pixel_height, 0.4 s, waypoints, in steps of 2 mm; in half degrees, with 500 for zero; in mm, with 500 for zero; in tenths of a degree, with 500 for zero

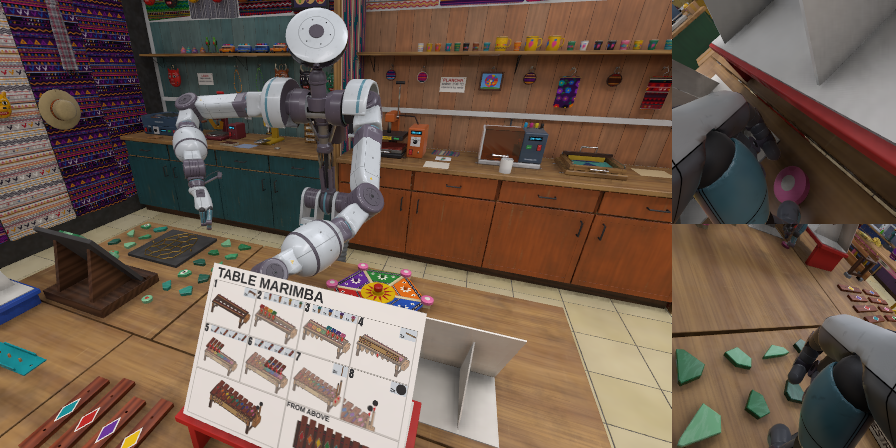R -538 621 1290, -1 100 0, 37 0 -93, 31, tips 24 22 136, 24 94 137, 9 54 93. L -94 714 641, 1 100 1, -77 1 63, 32, tips 24 -22 136, 24 -94 138, 8 -54 92. Base. Camera 1536, 0 43 90, 100 -1 0

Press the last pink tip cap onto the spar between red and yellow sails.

R208225458501499499499t500500500i500499499m500500499 L298370401500501501499t500500500i500501499m500500500 B500500500
